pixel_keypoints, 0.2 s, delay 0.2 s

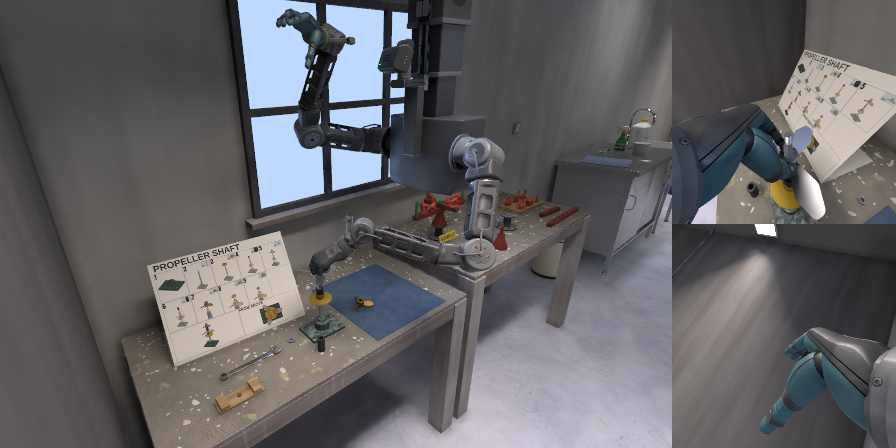R -97 -467 942, -29 83 -48, -36 -56 -75, 96, tips 15 -12 123, 21 106 124, 4 106 125, -13 107 122. L -58 159 1238, -23 66 71, 86 -20 47, 13, tips 17 -27 125, 16 -65 125, 7 -45 63, -10 -43 56. Base. Camera 851, -3 -93 -37

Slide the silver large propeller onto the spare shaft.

R477193500 L491555515485584511480587516t500484496i501515496m500500500r500500500 B500500500
